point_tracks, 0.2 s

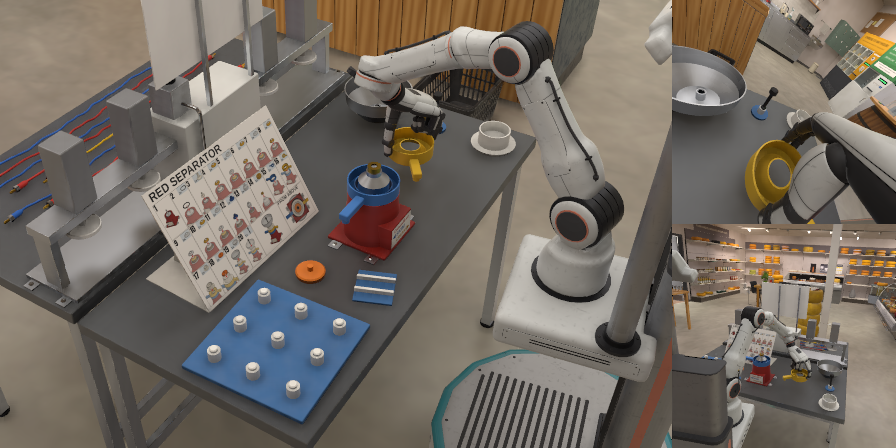R 192 -219 2155, 1 75 66, 82 -38 42, 117, tips 21 -1 177, 33 137 178, 9 138 178, -14 59 80, -31 59 73. Base. Camera 2086, 0 -76 -65
0: (410.6, 100.5, 2.076)
1: (387.5, 148.4, 2.126)
2: (428.6, 130.6, 2.184)
3: (0.021, -0.001, 0.177)
4: (0.033, 0.137, 0.178)
5: (0.009, 0.138, 0.178)
6: (-0.014, 0.059, 0.080)
7: (-0.031, 0.059, 0.073)
base: (0.000, 0.000, 0.000)

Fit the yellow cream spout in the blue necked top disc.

0: (407.6, 92.8, 2.031)
1: (390.7, 143.5, 2.075)
2: (419.5, 122.5, 2.145)
3: (0.022, 0.013, 0.178)
4: (0.033, 0.129, 0.179)
5: (0.009, 0.132, 0.178)
6: (-0.014, 0.061, 0.080)
7: (-0.031, 0.059, 0.072)
